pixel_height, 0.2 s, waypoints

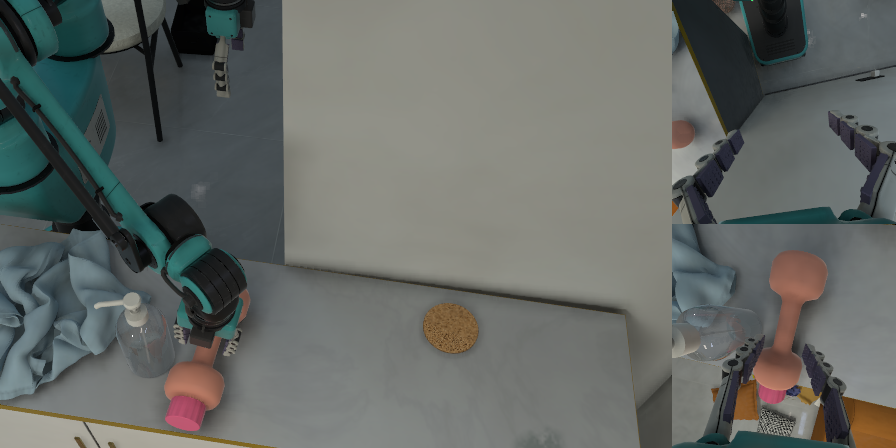R -151 1047 532, -14 98 17, 97 17 -18, 58. L -144 918 1012, 0 100 0, 12 0 99, 116. Camera 1156, 4 81 59, 100 -5 0

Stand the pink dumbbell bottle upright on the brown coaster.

R205345068 L230071237500500500500
